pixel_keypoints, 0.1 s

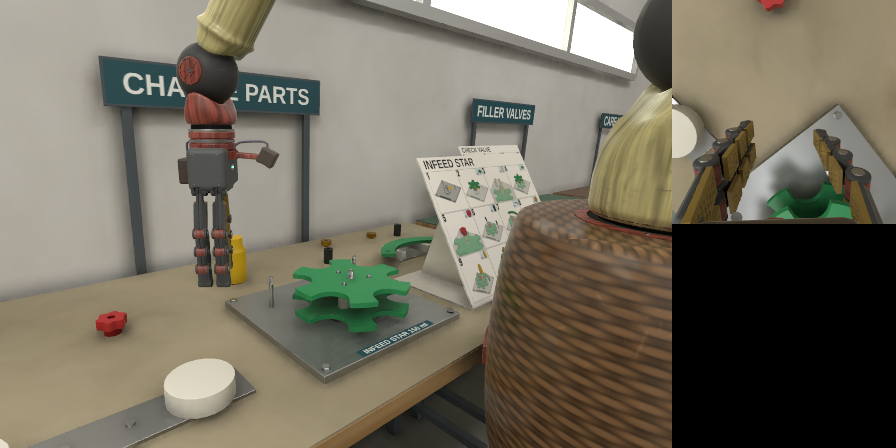R -178 63 621, -1 97 24, -4 -24 97, 64. Base. Camera 1140, 2 -97 -23

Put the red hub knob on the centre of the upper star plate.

R335452500341582502343555496 B500500500
